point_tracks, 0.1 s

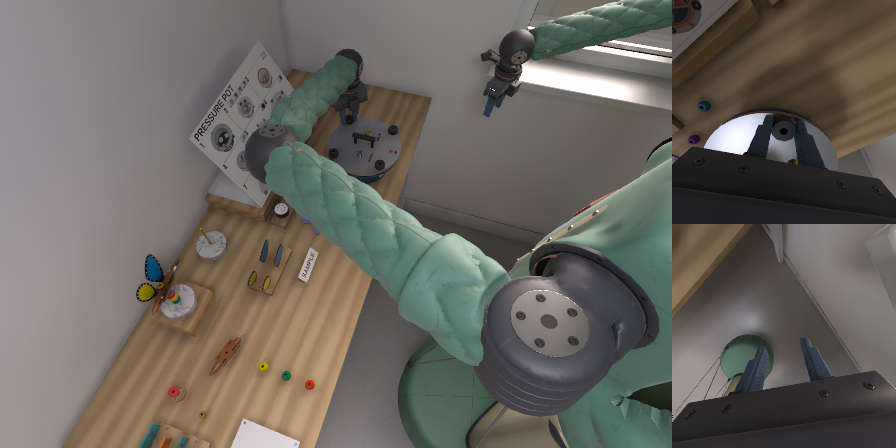R 484 -359 1225, 4 51 86, 71 -62 34, 45. L 43 -346 1307, 4 50 86, 91 -38 18, 30. Base. Camera 1073, -4 -50 -86
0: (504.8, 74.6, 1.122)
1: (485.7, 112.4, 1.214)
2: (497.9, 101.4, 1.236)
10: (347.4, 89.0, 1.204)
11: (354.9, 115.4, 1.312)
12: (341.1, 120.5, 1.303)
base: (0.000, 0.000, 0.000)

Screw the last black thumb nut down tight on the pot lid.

0: (504.7, 74.6, 1.121)
1: (485.7, 112.4, 1.214)
2: (497.9, 101.4, 1.236)
10: (347.4, 89.2, 1.203)
11: (350.9, 118.1, 1.306)
12: (344.8, 117.9, 1.308)
